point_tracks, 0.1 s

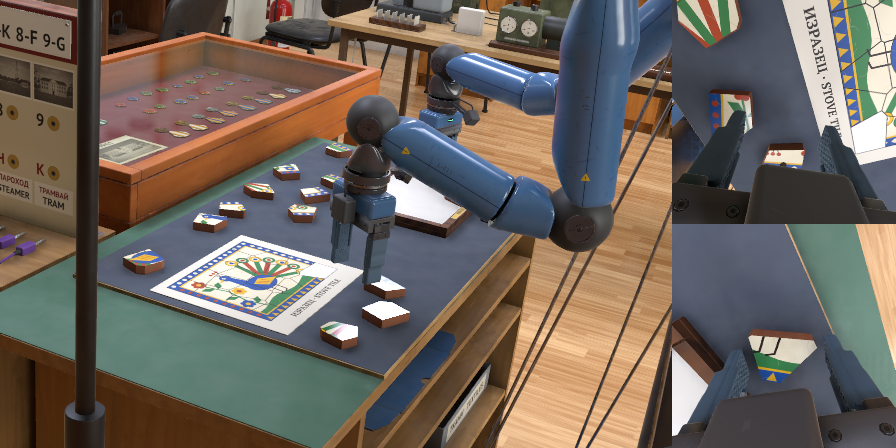R 208 -124 2131, -10 92 37, 67 -21 71, 72. L 30 60 1503, -10 92 38, -58 -36 73, 69. Base. Camera 687, 10 -92 -37
0: (440.8, 110.3, 2.086)
1: (419.8, 168.5, 2.098)
2: (445.6, 161.1, 2.163)
10: (363.8, 188.7, 1.457)
11: (337.6, 251.8, 1.535)
12: (373.0, 275.4, 1.470)
base: (0.000, 0.000, 0.000)

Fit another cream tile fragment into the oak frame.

0: (440.7, 110.3, 2.086)
1: (419.7, 168.5, 2.098)
2: (445.6, 161.1, 2.163)
10: (358.2, 200.6, 1.412)
11: (323.1, 268.4, 1.477)
12: (375.8, 286.8, 1.437)
